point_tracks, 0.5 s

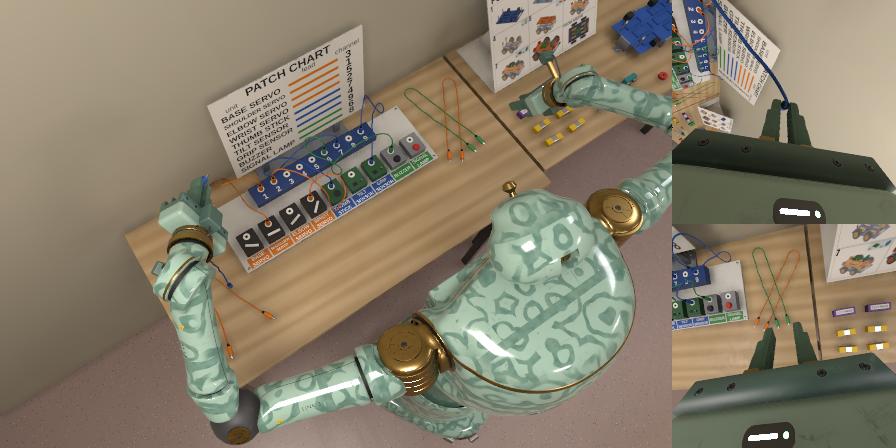R 462 -306 1365, -32 -5 95, 79 -57 23, 26. L -235 -61 942, -7 -70 71, -51 -59 -63, 11. Base. Camera 1412, 1 -36 -93
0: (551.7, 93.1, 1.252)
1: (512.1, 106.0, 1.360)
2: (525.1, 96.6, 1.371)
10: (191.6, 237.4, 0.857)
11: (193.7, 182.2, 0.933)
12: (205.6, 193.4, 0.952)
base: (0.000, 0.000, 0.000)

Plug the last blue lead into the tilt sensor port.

0: (551.9, 93.1, 1.252)
1: (512.3, 106.1, 1.360)
2: (525.3, 96.7, 1.371)
10: (250.3, 235.9, 0.862)
11: (264.9, 187.4, 0.949)
12: (269.2, 196.5, 0.960)
